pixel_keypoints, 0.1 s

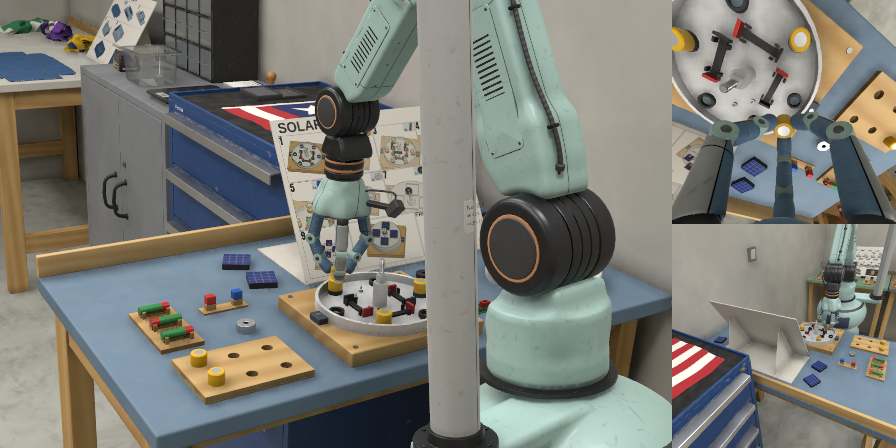R 4 68 1444, -5 94 33, -85 14 -51, 19, tips 0 -17 146, 15 8 146, -15 9 146. Base. Camera 655, 4 -94 -34

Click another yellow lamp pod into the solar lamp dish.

R522443528524547525512551531t500509496i489493494m511493495
